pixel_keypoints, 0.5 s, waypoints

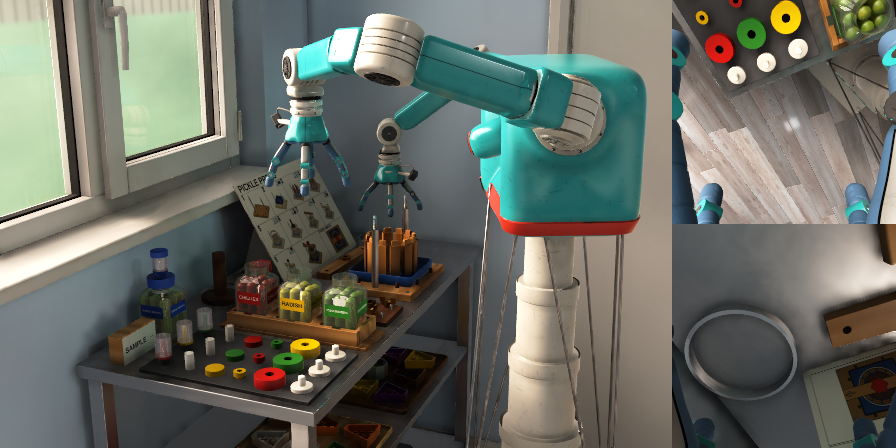R 149 -42 2410, 2 96 26, -100 1 4, 126, tips 0 -82 118, 93 0 111, 0 81 118, -81 0 118. L -53 -81 1650, 2 96 27, 5 -27 96, 126, tips 0 73 123, 73 0 123, 0 -73 123, -73 0 123. Base. Camera 732, -1 -96 -27

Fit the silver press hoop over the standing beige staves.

R545436544570494548520499540t500499500i490500506m500502499r498500499 L470340500 B500500500
